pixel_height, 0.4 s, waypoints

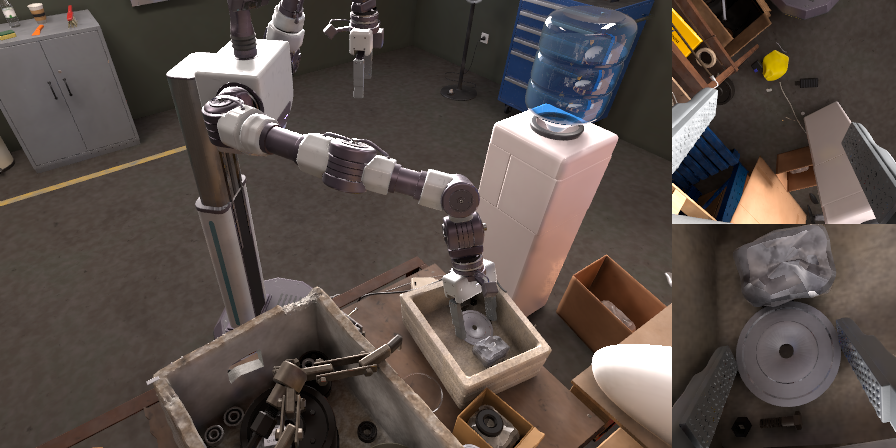R 290 824 603, 20 91 -35, -85 -1 -52, 81. L 57 476 1087, 0 100 0, 22 0 97, 104. Camera 868, -1 66 75, 100 2 0

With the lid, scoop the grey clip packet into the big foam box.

R477334040486497491487 L362082392500500500500
